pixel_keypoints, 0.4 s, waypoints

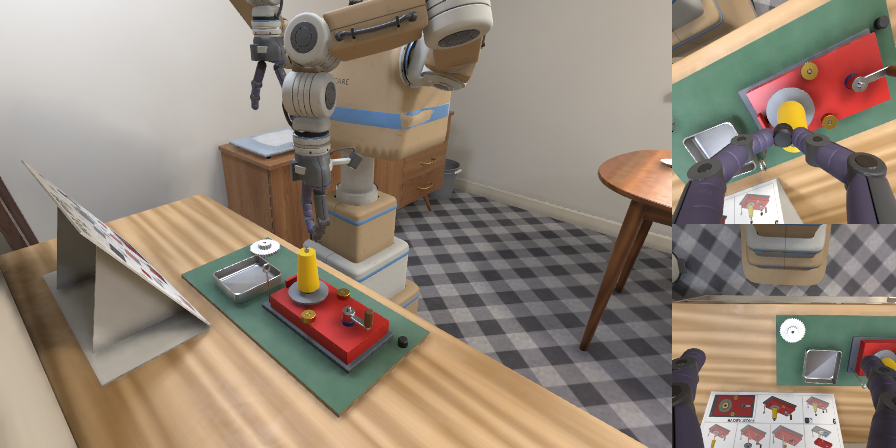R -142 -260 891, 1 88 47, 68 34 -65, 126, tips 0 -74 146, 0 74 147. L -39 12 709, 0 89 46, 38 43 -82, 12, tips 0 14 146, 0 -15 147. Base. Camera 522, 0 -88 -47

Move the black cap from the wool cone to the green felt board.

R432240500 L496463596500549598493543580t500492497i500512495 B500500500
